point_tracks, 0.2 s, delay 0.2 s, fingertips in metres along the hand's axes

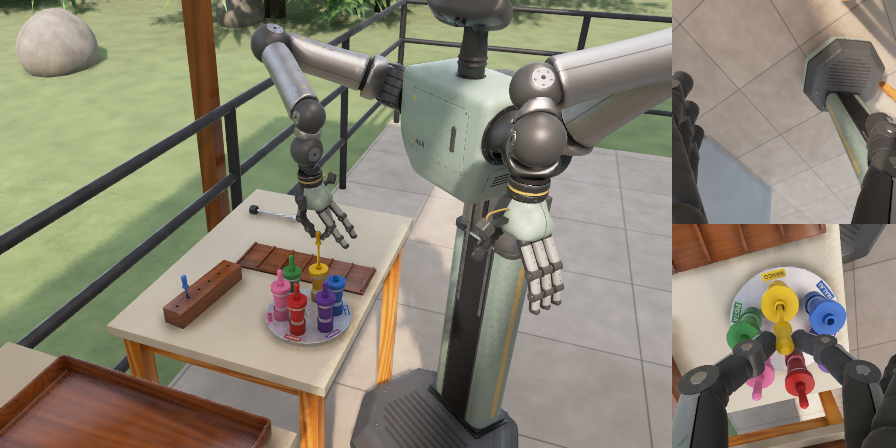R -46 23 1464, 10 83 54, 87 20 -45, 9, tips 0 -14 145, 23 89 139, 0 13 147, -23 91 138. L 282 83 937, -1 86 50, -50 -44 74, 126, tips 0 76 145, 23 -74 147, 0 -74 147, -23 -74 147. Base. Camera 974, 1 -87 -50
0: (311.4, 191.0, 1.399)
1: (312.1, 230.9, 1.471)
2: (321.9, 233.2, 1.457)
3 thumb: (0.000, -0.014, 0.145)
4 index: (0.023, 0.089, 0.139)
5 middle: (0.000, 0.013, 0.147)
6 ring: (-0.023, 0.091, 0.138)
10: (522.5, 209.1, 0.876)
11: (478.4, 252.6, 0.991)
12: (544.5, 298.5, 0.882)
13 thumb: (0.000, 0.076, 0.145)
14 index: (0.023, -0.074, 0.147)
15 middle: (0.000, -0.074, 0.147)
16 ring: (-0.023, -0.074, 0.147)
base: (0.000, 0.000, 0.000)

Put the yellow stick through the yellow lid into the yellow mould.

0: (311.5, 206.7, 1.420)
1: (313.6, 245.7, 1.490)
2: (320.3, 247.3, 1.481)
3 thumb: (0.000, -0.010, 0.144)
4 index: (0.023, 0.090, 0.139)
5 middle: (0.000, 0.006, 0.145)
6 ring: (-0.023, 0.095, 0.135)
10: (522.5, 209.2, 0.876)
11: (478.4, 252.7, 0.991)
12: (544.5, 298.6, 0.882)
